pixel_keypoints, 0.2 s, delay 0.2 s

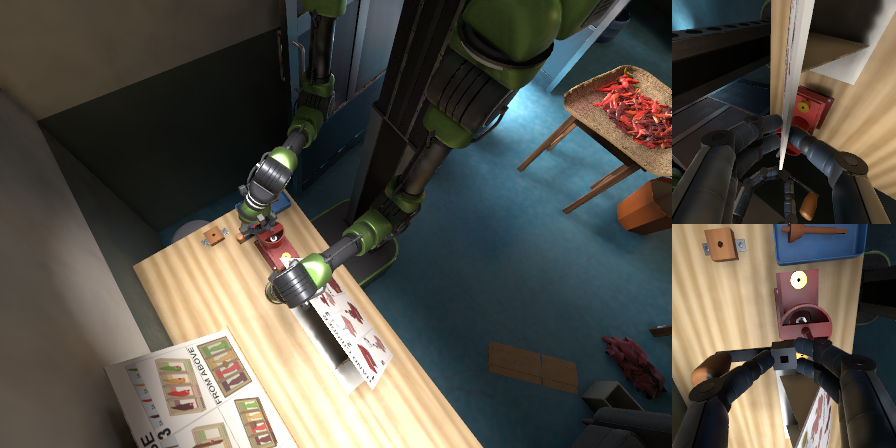R -232 11 993, -8 42 90, 80 -51 31, 18, tips 0 -17 145, 12 18 146, -12 18 146. L -128 133 933, 6 -21 98, -73 66 18, 4, tips 0 11 145, 12 -10 146, -12 -10 146. Base. Camera 1963, 8 -42 -91

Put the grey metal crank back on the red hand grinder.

R429470521430500521436494516t500519491i500484494m500483494 L445596486447580491461561485t500516500i500484500m500484500 B500500500
